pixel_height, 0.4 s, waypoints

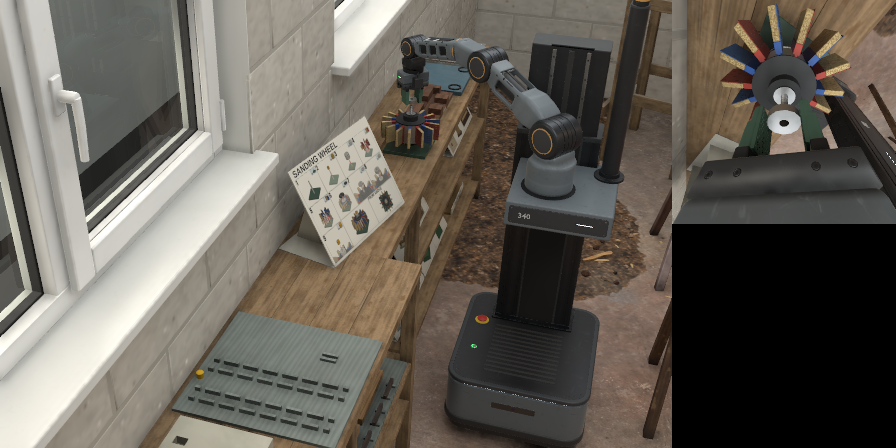R 258 1252 2815, -1 100 1, 93 1 37, 36. Base. Camera 1437, 0 53 85, 100 0 0

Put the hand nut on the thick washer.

R410101173500500500464 B500500500
